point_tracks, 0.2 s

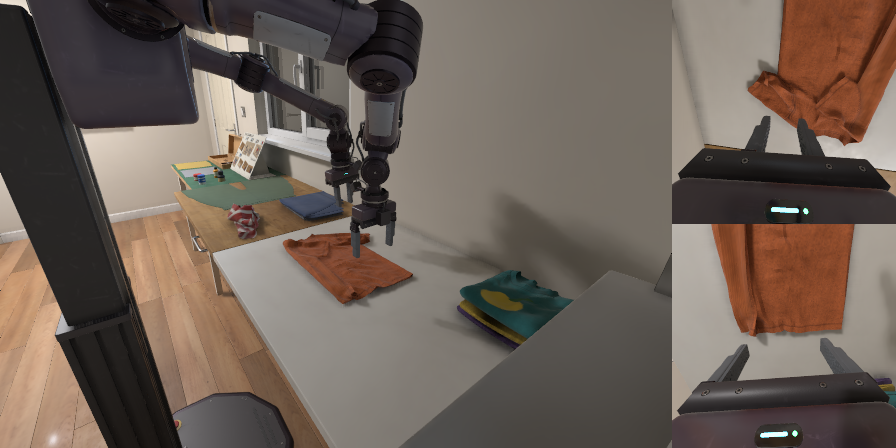R 99 60 805, 3 92 39, 83 -24 50, 103. L 30 -81 1072, 10 89 44, -82 32 -47, 38. Base. Camera 1305, -1 -92 -39
0: (373.4, 202.9, 0.758)
1: (353.9, 252.1, 0.774)
2: (389.4, 239.4, 0.836)
10: (340.5, 167.4, 1.019)
11: (336.8, 202.7, 1.059)
12: (350.2, 198.0, 1.086)
base: (0.000, 0.000, 0.000)

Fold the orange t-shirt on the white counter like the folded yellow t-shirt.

0: (380.1, 194.0, 0.759)
1: (360.7, 243.4, 0.776)
2: (395.7, 231.0, 0.837)
10: (343.0, 164.7, 1.021)
11: (339.1, 200.0, 1.060)
12: (352.4, 195.4, 1.088)
